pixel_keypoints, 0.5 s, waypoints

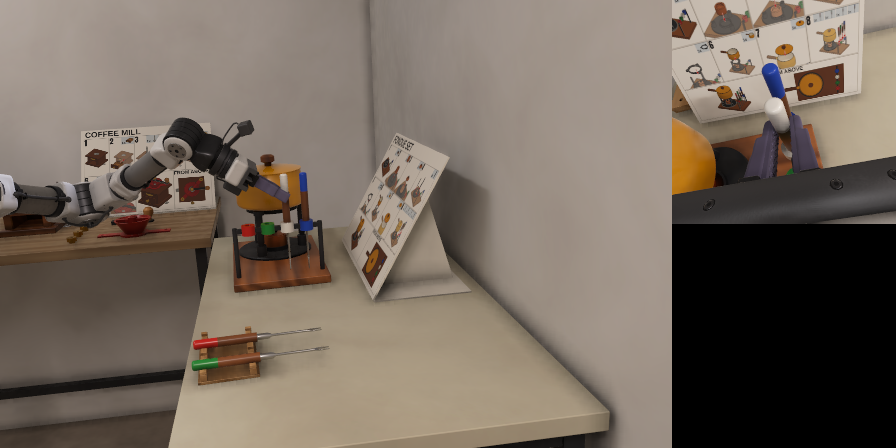R -109 -60 1277, 84 47 26, 16 24 -96, 14. Base. Camera 445, -6 -97 -25

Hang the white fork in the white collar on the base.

R394411500445453505447460495
